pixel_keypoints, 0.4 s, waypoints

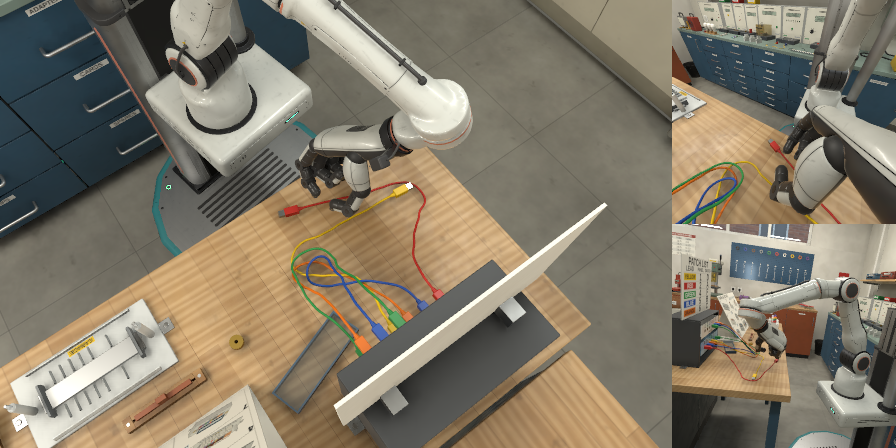R -21 -40 996, -25 73 64, -75 -56 35, 12, tips 24 43 155, 25 90 157, 9 62 105, -14 57 94, -30 56 85. Base. Camera 955, -4 -40 -91

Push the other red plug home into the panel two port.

R493394521476471525466454525t500500500i500500500m500500500r500500500l501500500 B500500500
